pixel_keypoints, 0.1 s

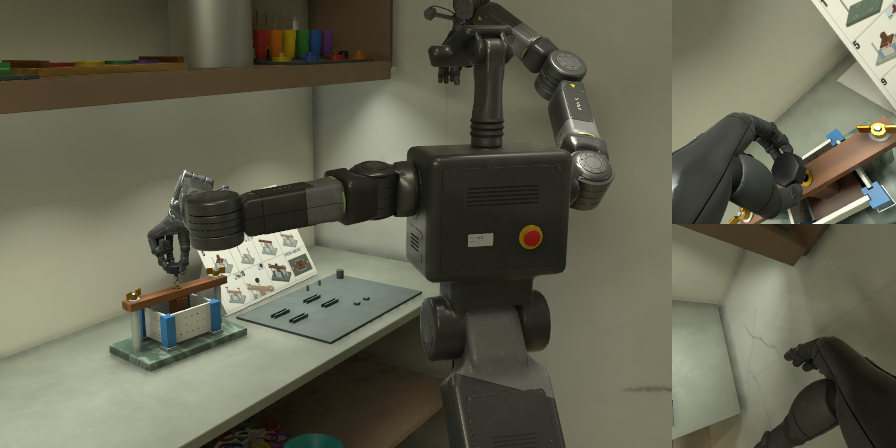R 305 -387 2019, 1 97 24, -18 -23 96, 96, tips 15 -12 123, 21 106 124, 4 106 125, -13 107 122, -28 104 102. L -369 97 1730, 1 97 23, 74 15 -66, 33, tips 15 -23 124, 24 -72 125, 6 -72 125, -10 -42 56, -22 -41 51. Base. Camera 1515, -1 -97 -24

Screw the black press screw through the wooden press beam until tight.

R613215500 L337486499345565502335560496t502478494i499511498m500511497r500500500l501501501 B500500500
